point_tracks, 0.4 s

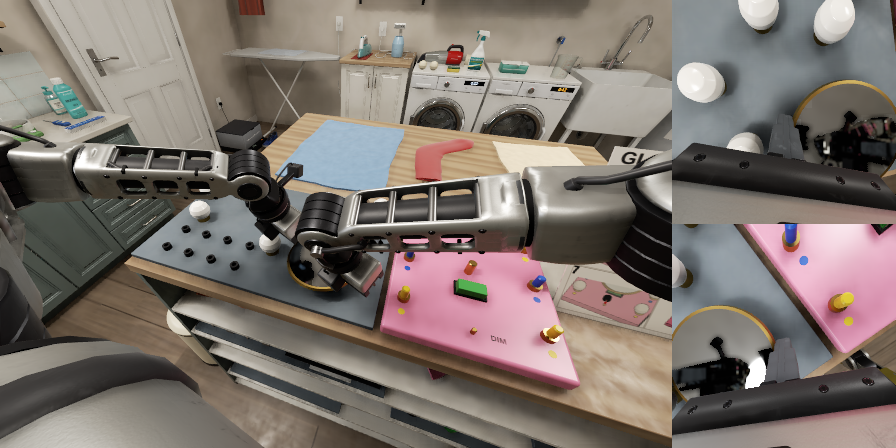R 38 109 475, 25 52 82, 73 45 -51, 0. L -85 33 558, 22 51 83, 74 47 -48, 0. Base. Head 28 43. Camera 1351, 0 -73 -68
0: (340.7, 253.6, 0.377)
1: (351.1, 277.7, 0.480)
2: (359.3, 283.7, 0.470)
10: (273.3, 207.5, 0.458)
11: (299.4, 240.3, 0.553)
12: (293.3, 235.7, 0.562)
base: (0.000, 0.000, 0.000)
head: (0.489, 0.749)

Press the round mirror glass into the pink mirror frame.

0: (337.3, 249.2, 0.377)
1: (347.7, 273.8, 0.481)
2: (355.9, 279.8, 0.471)
10: (275.9, 207.4, 0.451)
11: (302.5, 241.1, 0.544)
12: (296.4, 236.5, 0.554)
